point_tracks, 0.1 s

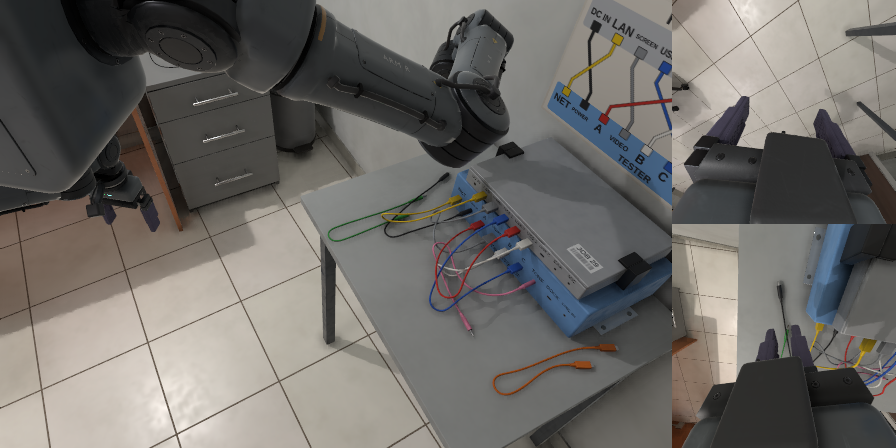R 238 -181 1027, 12 54 84, 73 53 -44, 22. L -450 -8 1022, -1 64 77, 98 15 -12, 94. Base. Camera 1604, 1 -64 -77
0: (446.7, 100.7, 0.927)
1: (434.5, 137.4, 1.037)
2: (450.2, 145.8, 1.018)
10: (111.2, 180.7, 0.930)
11: (155.2, 223.2, 1.016)
12: (107.1, 215.4, 1.029)
base: (0.000, 0.000, 0.000)

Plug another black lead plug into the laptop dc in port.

0: (448.0, 102.5, 0.936)
1: (435.7, 138.6, 1.045)
2: (451.3, 147.0, 1.027)
10: (111.2, 180.9, 0.930)
11: (155.1, 223.4, 1.015)
12: (107.1, 215.5, 1.029)
